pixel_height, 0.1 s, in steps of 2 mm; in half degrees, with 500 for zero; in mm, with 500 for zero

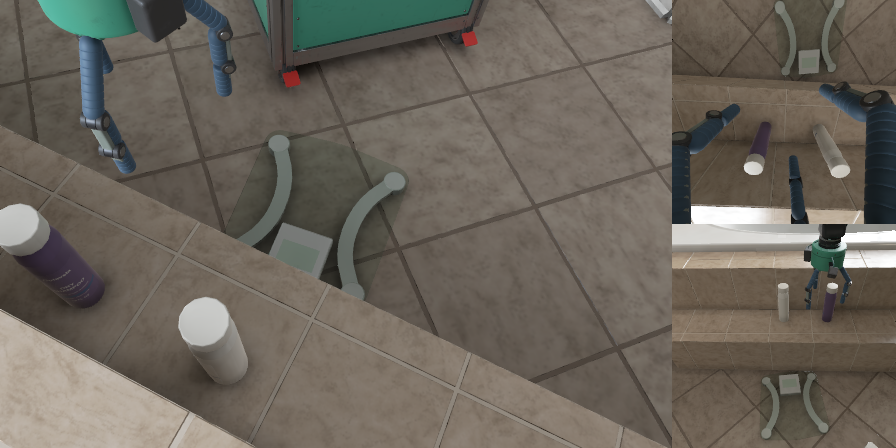R -152 432 338, 0 100 0, 94 0 34, 128. Camera 905, 6 89 44, 100 -7 0

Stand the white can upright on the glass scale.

R153107236500500500472
